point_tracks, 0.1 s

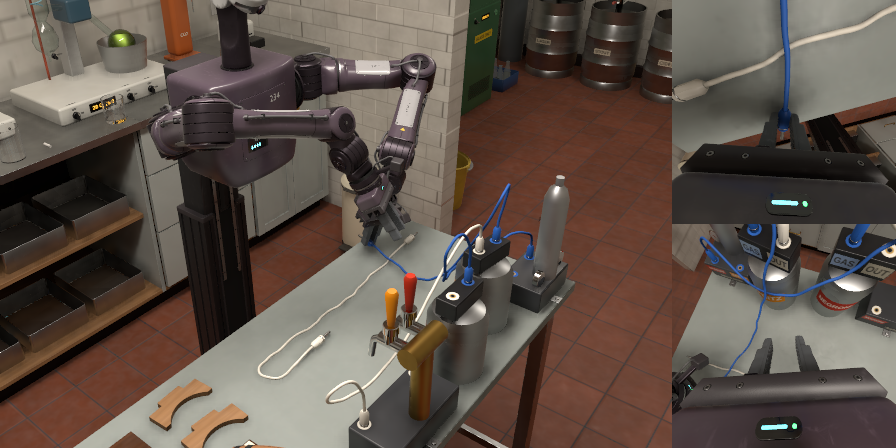R 137 14 1525, 53 78 33, -26 51 -82, 32. L 90 43 1859, -24 75 61, -84 16 -52, 16. Base. Camera 1041, -2 -85 -52
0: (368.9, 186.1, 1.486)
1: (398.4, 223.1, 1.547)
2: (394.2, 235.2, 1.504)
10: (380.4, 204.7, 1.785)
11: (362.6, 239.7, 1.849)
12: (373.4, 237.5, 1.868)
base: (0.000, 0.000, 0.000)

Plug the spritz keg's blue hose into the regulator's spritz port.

0: (368.8, 185.9, 1.487)
1: (398.3, 222.8, 1.547)
2: (394.1, 235.0, 1.504)
10: (386.2, 196.7, 1.770)
11: (373.2, 235.2, 1.828)
12: (379.3, 234.2, 1.838)
